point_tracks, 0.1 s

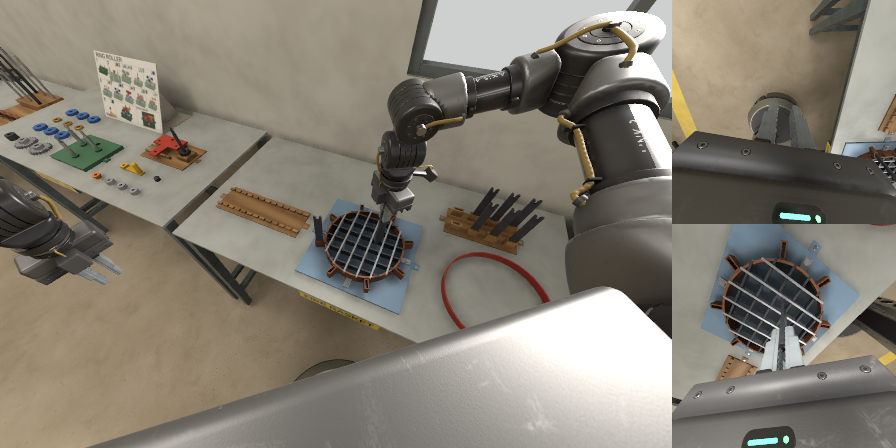R 131 -22 630, 0 60 80, 38 74 -55, 6. L -493 107 508, 0 60 80, 63 -62 47, 18. Base. Head -15 53. Camera 693, 0 -60 -80
0: (392.6, 181.6, 0.533)
1: (381.5, 211.3, 0.637)
2: (386.2, 218.2, 0.622)
10: (53.8, 243.0, 0.412)
11: (116.2, 266.5, 0.516)
12: (97.4, 279.1, 0.499)
base: (0.000, 0.000, 0.000)
head: (-0.262, 0.925)

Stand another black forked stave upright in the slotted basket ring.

0: (369.7, 190.5, 0.516)
1: (362.0, 220.6, 0.617)
2: (366.3, 225.9, 0.607)
10: (53.6, 243.1, 0.411)
11: (116.1, 266.6, 0.516)
12: (97.3, 279.2, 0.498)
